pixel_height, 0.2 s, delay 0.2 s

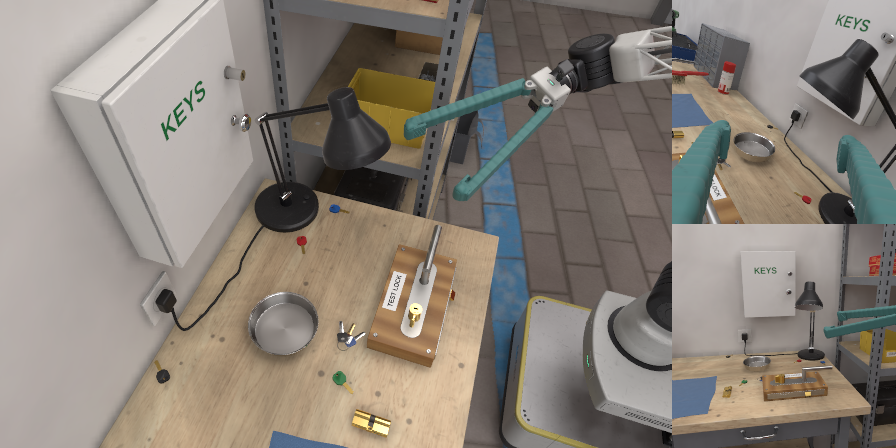R 201 699 751, -85 25 -46, -52 -21 83, 150. Camera 979, -1 77 64, 100 1 0

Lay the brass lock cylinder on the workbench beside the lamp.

R420204235506483480446
